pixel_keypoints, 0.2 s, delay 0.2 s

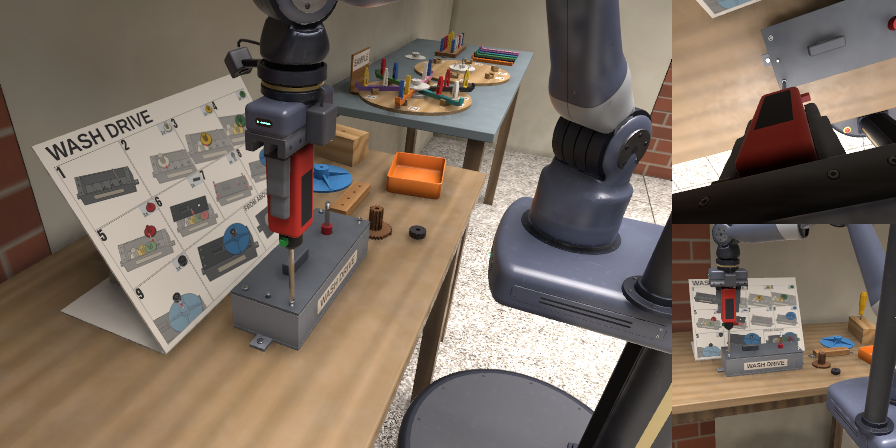R -51 -31 567, -5 85 52, 41 -45 79, 42. Base. Camera 493, 4 -86 -51

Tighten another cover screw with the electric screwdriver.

R456318510443484517465456502 B500500500
